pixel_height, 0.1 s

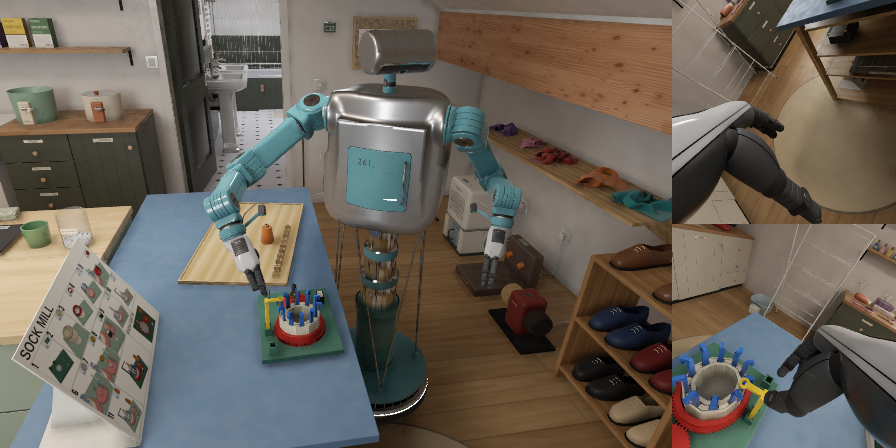R -171 628 888, 29 95 7, 27 -1 -96, 13, tips 16 27 124, 15 67 126, 6 43 74. L 456 705 1093, 2 99 15, 29 -14 94, 96, tips 15 12 123, 21 -106 124, 4 -106 125. Base. Camera 794, 1 45 89, 100 -1 0

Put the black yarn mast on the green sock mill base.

R262286166500500500501t500500500i500500500m500500500 B500500500
